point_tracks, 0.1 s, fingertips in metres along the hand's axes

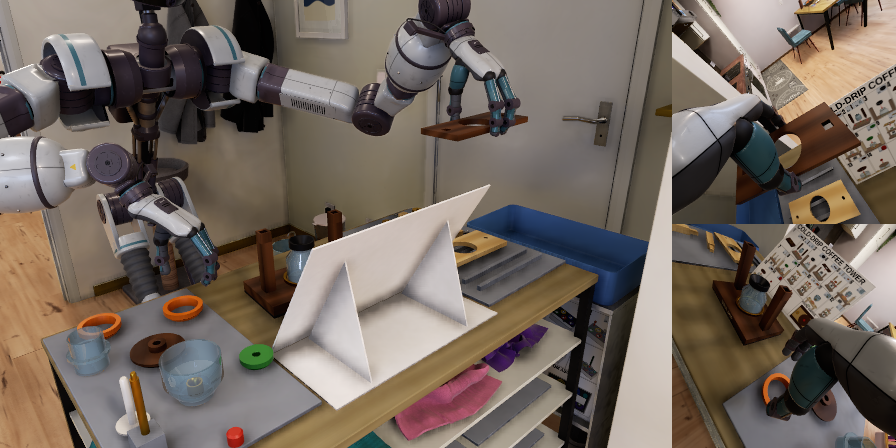R -306 95 1100, 5 93 37, 93 9 -35, 89, tips 21 4 153, 30 112 154, 6 113 154. L 287 -210 1097, 4 93 37, -61 -27 74, 90, tips 21 -4 154, 34 -114 155, 9 -115 154. Base. Camera 588, -3 -93 -38
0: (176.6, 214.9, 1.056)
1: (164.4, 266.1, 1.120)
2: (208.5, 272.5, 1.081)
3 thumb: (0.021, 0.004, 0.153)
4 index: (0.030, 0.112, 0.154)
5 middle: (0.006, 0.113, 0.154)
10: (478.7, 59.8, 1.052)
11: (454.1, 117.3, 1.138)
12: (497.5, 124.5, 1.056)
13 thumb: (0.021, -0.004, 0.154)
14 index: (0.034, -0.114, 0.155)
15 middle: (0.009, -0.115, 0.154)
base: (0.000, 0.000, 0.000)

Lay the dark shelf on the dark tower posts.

0: (169.6, 229.4, 1.046)
1: (157.2, 280.6, 1.108)
2: (202.2, 287.0, 1.072)
3 thumb: (0.021, 0.003, 0.153)
4 index: (0.030, 0.113, 0.154)
10: (454.1, 52.8, 1.042)
11: (433.4, 111.5, 1.122)
12: (469.2, 117.8, 1.052)
13 thumb: (0.023, -0.034, 0.152)
14 index: (0.033, -0.101, 0.156)
15 middle: (0.009, -0.098, 0.153)
